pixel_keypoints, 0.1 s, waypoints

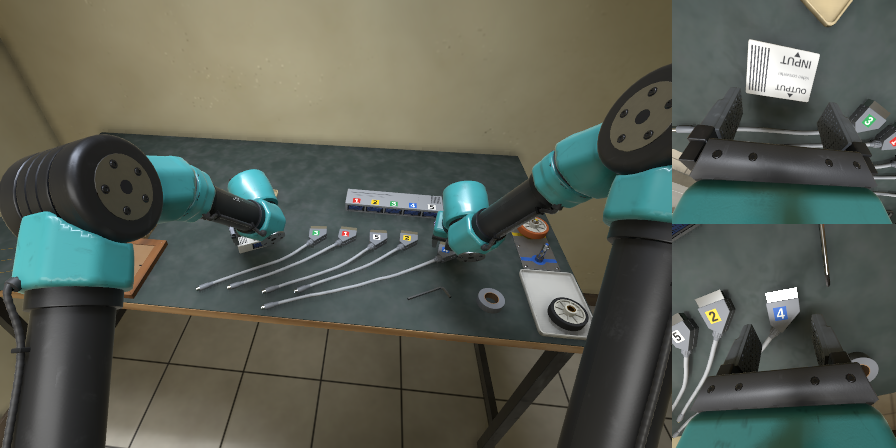R 280 44 900, 13 43 89, 95 21 -24, 63. L -200 19 928, -15 43 89, 93 -25 27, 94. Camera 1508, 0 -74 -67

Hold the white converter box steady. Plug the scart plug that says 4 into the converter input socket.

R621497505596523504630533505 L417479504441503503396520504
